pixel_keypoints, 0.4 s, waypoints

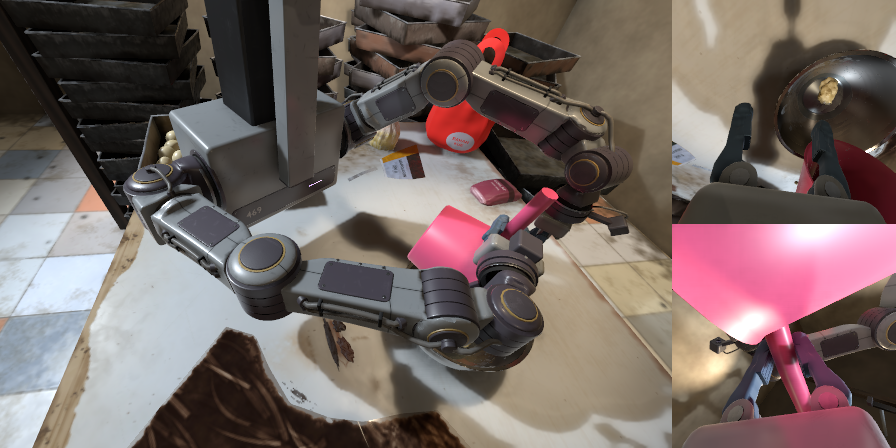R 266 9 461, 46 -55 70, -84 -53 14, 15. L 374 40 579, -9 68 72, -63 53 -57, 62. Base. Camera 638, 9 -69 -72

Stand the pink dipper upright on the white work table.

R605505536631451531617449542 L733460500
